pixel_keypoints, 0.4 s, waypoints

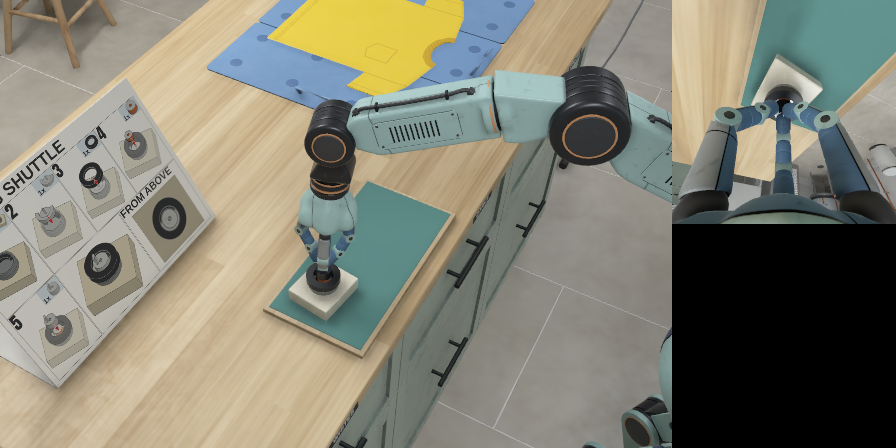R -18 57 1355, -6 74 67, 82 42 -40, 5, tips 0 -16 146, 6 3 146, -7 3 146. Base. Camera 1126, 0 -68 -74

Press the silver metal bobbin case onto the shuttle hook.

R493470503481548504496559502t500500500i486498493m515499493 B500500500
